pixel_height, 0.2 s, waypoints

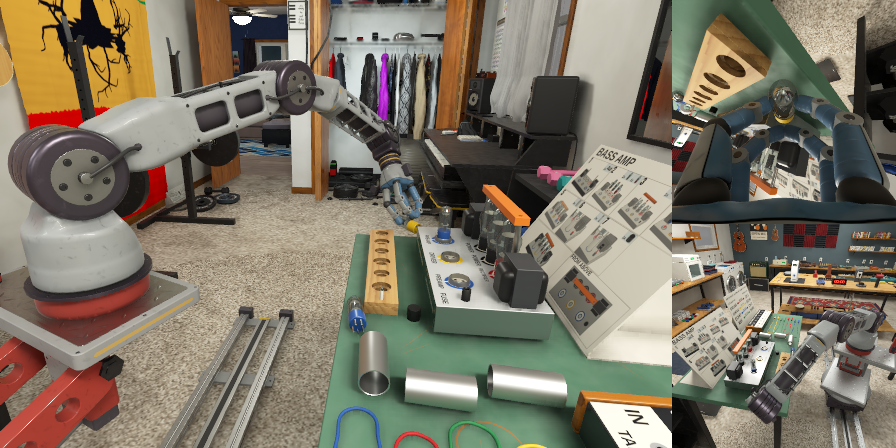R 193 332 979, 26 74 -62, 73 28 63, 22, tips 18 -19 146, 18 19 146, -18 5 142, -18 -5 142. Camera 391, 0 34 94, 100 -1 0

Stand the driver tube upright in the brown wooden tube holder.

R403213069510496517485t500521491i500470487m500485492r500515492
